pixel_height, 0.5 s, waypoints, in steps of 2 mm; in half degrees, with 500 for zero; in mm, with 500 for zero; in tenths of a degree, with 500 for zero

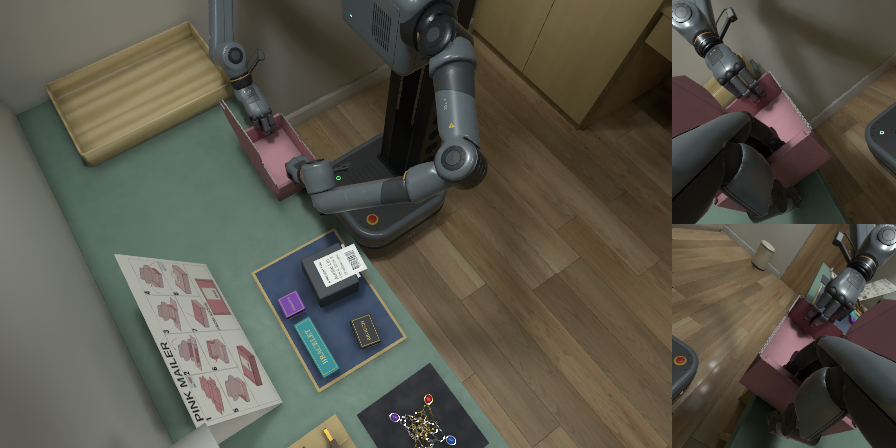R -228 1239 957, 0 100 -1, 55 -1 -84, 28, tips 16 26 123, 26 70 125, 6 70 125, -13 40 66. L -98 1238 750, -2 100 1, 54 2 -84, 27, tips 17 -26 123, 26 -69 125, 6 -69 125, -13 -40 65. Base. Camera 2063, -1 90 45, 100 1 0

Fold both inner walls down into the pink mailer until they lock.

R262122409502501500482t500500500i498477492m500477490r500500501 L306187403499499497482t500499500i498521493m500519491r500500503 B500500500
